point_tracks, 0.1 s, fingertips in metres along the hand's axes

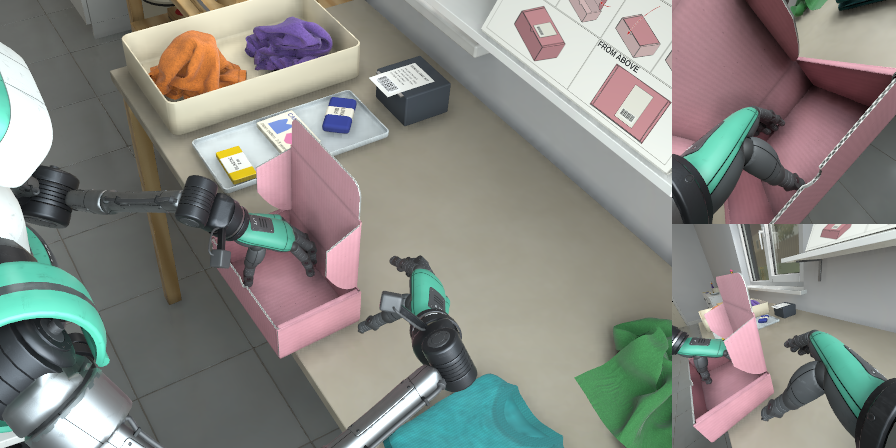R 69 105 1256, -57 12 81, 46 -77 44, 96, tips 15 -12 123, 21 105 124, 4 106 126, -12 107 122, -28 105 102. L -96 85 1425, 5 67 74, -97 20 -11, 90, tips 15 6 124, 21 -99 125, 4 -99 126, -13 -99 122, -28 -99 105. Base. Camera 1871, 1 -71 -70
0: (435.0, 288.3, 1.158)
1: (364.3, 325.4, 1.230)
2: (397.9, 262.3, 1.281)
3 thumb: (0.015, -0.012, 0.123)
4 index: (0.021, 0.105, 0.124)
5 middle: (0.004, 0.106, 0.126)
6 ring: (-0.012, 0.107, 0.122)
7 little: (-0.028, 0.105, 0.102)
10: (270.2, 226.4, 1.336)
11: (246.0, 280.3, 1.419)
12: (309.9, 266.7, 1.431)
13 thumb: (0.015, 0.006, 0.124)
14 index: (0.021, -0.099, 0.125)
15 middle: (0.004, -0.099, 0.126)
16 ring: (-0.013, -0.099, 0.122)
17 little: (-0.028, -0.099, 0.105)
base: (0.000, 0.000, 0.000)

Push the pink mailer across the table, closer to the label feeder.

0: (435.3, 288.9, 1.158)
1: (364.9, 325.9, 1.231)
2: (398.9, 262.9, 1.281)
4 index: (0.021, 0.105, 0.125)
5 middle: (0.004, 0.107, 0.125)
7 little: (-0.028, 0.104, 0.103)
10: (274.0, 229.2, 1.330)
11: (251.9, 287.6, 1.408)
12: (313.2, 265.1, 1.431)
13 thumb: (0.015, 0.005, 0.124)
14 index: (0.021, -0.100, 0.126)
base: (0.000, 0.000, -0.001)
